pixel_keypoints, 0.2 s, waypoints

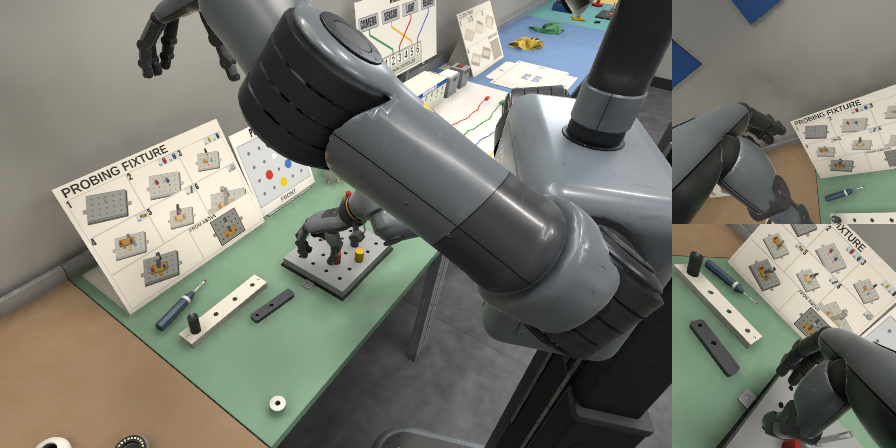R -39 70 1007, -9 77 64, -92 -32 25, 43, tips 17 17 124, 26 77 124, 6 77 124, -13 41 66. L -214 -238 681, -4 78 62, 97 17 -15, 96, tips 17 13 122, 29 -106 123, 6 -107 125, -18 -107 121. Base. Camera 783, 4 -78 -63

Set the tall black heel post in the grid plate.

R460495471472564474443552470t500500500i500500500m500500500r500500500 L347140500 B500500500
